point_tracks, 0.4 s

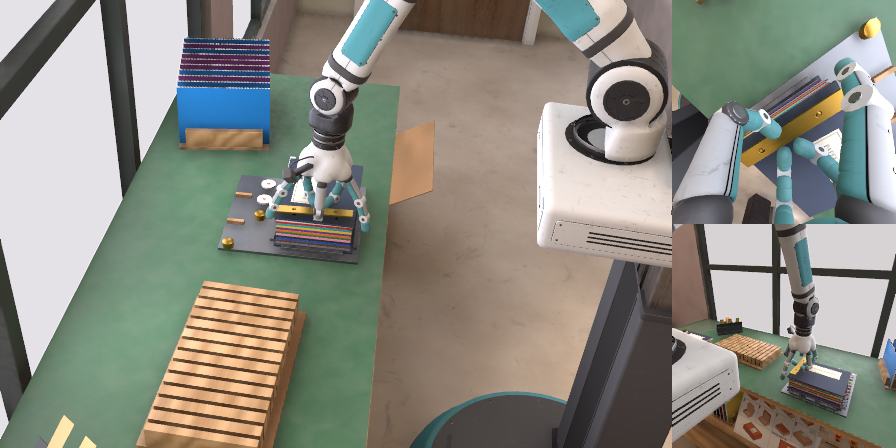R -31 -25 1647, -11 81 57, 8 -57 82, 21, tips 0 -19 133, 89 -29 145, 12 15 133, -11 15 133, -89 -29 145. Base. Camera 1076, 6 -79 -61
0: (325.2, 155.5, 1.578)
1: (317.7, 216.0, 1.630)
2: (319.8, 203.9, 1.664)
3: (0.000, -0.019, 0.133)
4: (0.089, -0.029, 0.145)
5: (0.012, 0.015, 0.133)
6: (-0.011, 0.015, 0.133)
7: (-0.089, -0.029, 0.145)
base: (0.000, 0.000, 0.000)

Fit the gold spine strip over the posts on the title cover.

0: (325.4, 158.7, 1.582)
1: (318.3, 216.6, 1.640)
2: (319.6, 209.3, 1.660)
3: (0.000, -0.014, 0.129)
5: (0.009, 0.013, 0.130)
6: (-0.011, 0.011, 0.131)
7: (-0.090, -0.029, 0.145)
